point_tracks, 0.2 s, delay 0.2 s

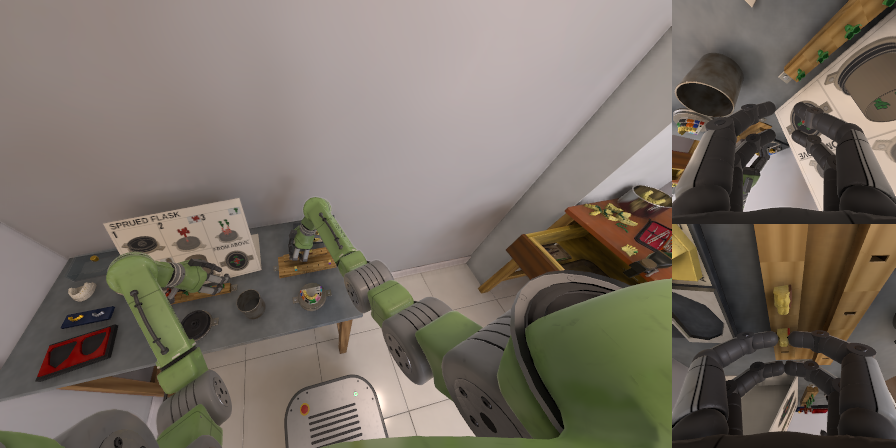R -162 118 882, -41 65 64, 22 75 -62, 9, tips 19 -13 131, 18 12 130, -18 7 131, -18 -7 131. L -376 172 716, 24 27 93, -81 -48 35, 19, tips 18 18 146, 18 -17 146, -18 -18 146, -18 18 146. Base. Camera 783, 0 -64 -77
0: (303.6, 234.2, 0.805)
1: (293.4, 250.0, 0.891)
2: (294.1, 256.2, 0.872)
3: (0.019, -0.013, 0.131)
4: (0.018, 0.012, 0.130)
5: (-0.018, 0.007, 0.131)
6: (-0.018, -0.007, 0.131)
10: (185.0, 274.6, 0.604)
11: (213.6, 273.3, 0.723)
12: (221.3, 280.2, 0.710)
13: (0.018, 0.018, 0.146)
14: (0.018, -0.017, 0.146)
15: (-0.018, -0.018, 0.146)
16: (-0.018, 0.018, 0.146)
base: (0.000, 0.000, 0.000)

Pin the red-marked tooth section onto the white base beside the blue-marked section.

0: (303.6, 234.2, 0.805)
1: (293.5, 251.0, 0.888)
2: (294.0, 255.2, 0.875)
3: (0.019, -0.008, 0.129)
4: (0.018, 0.006, 0.128)
5: (-0.018, 0.004, 0.128)
6: (-0.018, -0.004, 0.128)
10: (185.0, 274.6, 0.604)
11: (213.5, 273.3, 0.723)
12: (221.2, 280.2, 0.709)
14: (0.018, -0.018, 0.146)
